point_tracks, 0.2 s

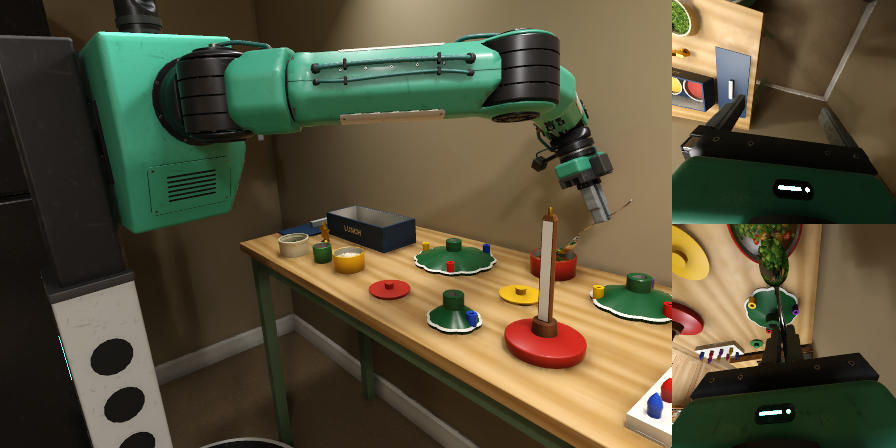R 522 -16 804, 32 94 -10, 82 -23 53, 9. L -294 -303 1431, 9 96 26, -63 -15 77, 110. Base. Camera 393, -9 -96 -27
0: (577.8, 158.1, 0.816)
1: (597.3, 216.4, 0.797)
2: (604.4, 213.2, 0.812)
10: (245.9, 100.7, 1.400)
11: (242.4, 136.6, 1.481)
12: (259.9, 136.3, 1.382)
base: (0.000, 0.000, 0.000)

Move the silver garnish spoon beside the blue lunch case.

0: (564.3, 156.7, 0.837)
1: (593.7, 209.4, 0.803)
2: (598.7, 207.3, 0.814)
10: (245.8, 100.7, 1.400)
11: (242.4, 136.6, 1.481)
12: (259.8, 136.2, 1.382)
